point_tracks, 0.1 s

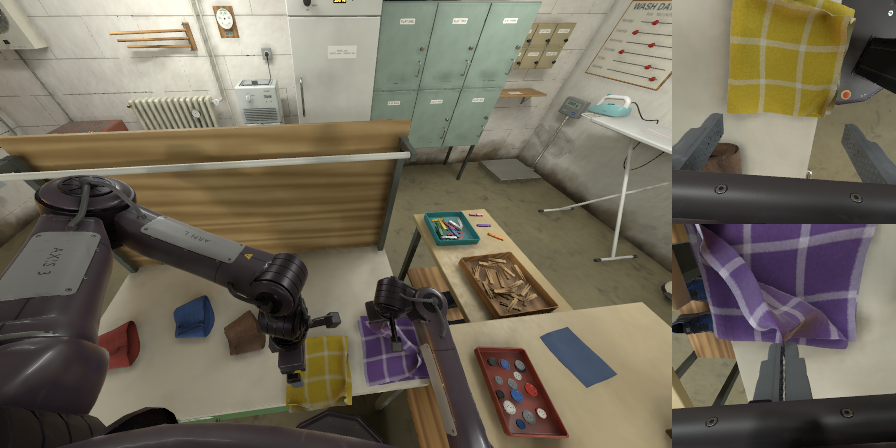R 148 277 661, 14 56 81, -98 19 3, 2. L -90 306 529, 0 72 69, 14 69 -71, 107. Base. Head 9 45. Camera 1549, 0 -71 -71
0: (387.4, 306.1, 0.563)
1: (388.9, 316.1, 0.660)
2: (381.5, 317.5, 0.661)
10: (289.9, 333.5, 0.446)
11: (297.5, 385.0, 0.484)
12: (296.7, 325.5, 0.574)
base: (0.000, 0.000, 0.000)
head: (0.149, 0.779)

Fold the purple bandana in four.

0: (385.2, 313.8, 0.545)
1: (388.6, 320.6, 0.645)
2: (380.5, 322.1, 0.646)
